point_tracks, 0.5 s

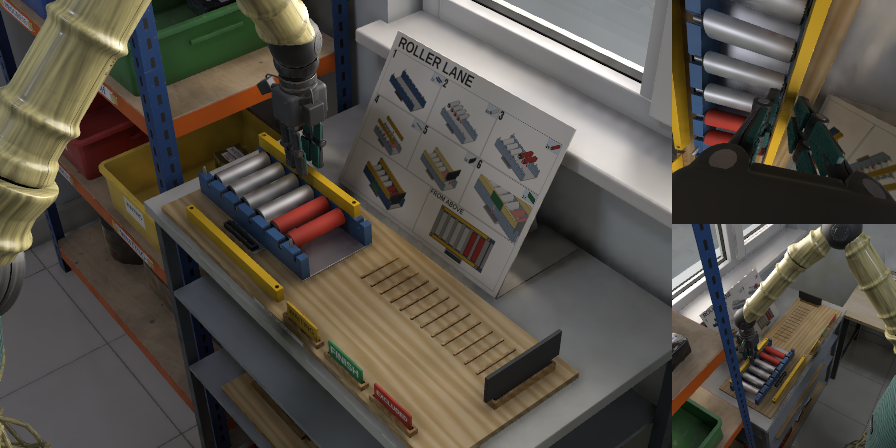R -56 -117 1766, 5 77 63, 79 -41 45, 22. Camera 1128, -5 -78 -63
0: (298.6, 98.3, 1.690)
1: (293.7, 161.0, 1.756)
2: (312.9, 151.9, 1.775)

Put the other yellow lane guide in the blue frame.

0: (255.6, 116.1, 1.619)
1: (252.3, 180.8, 1.685)
2: (272.7, 171.0, 1.704)
